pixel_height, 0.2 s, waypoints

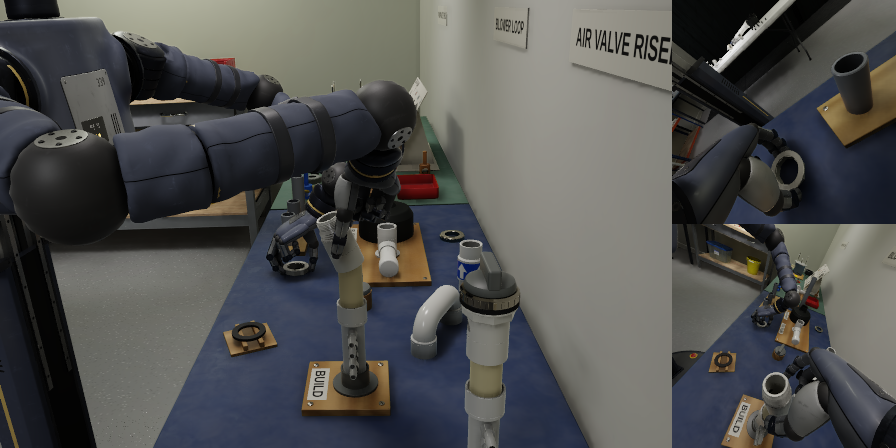R -6 293 742, -27 96 6, 17 -1 98, 37, tips 16 10 125, 15 79 126, 7 44 65, -10 42 57, -22 41 52. L -115 526 1169, 0 100 0, 100 0 1, 47, tips 15 -14 124, 24 -76 125, 6 -75 125, -10 -43 56, -22 -42 50. Base. Camera 540, -2 35 94, 100 5 0

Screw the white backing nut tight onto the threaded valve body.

R336225264510558474502t499499500i500505500m499499508r500499505l500499504 L295266013500500501486t502486498i500508499m500506498r501501500l501501500 B500500500
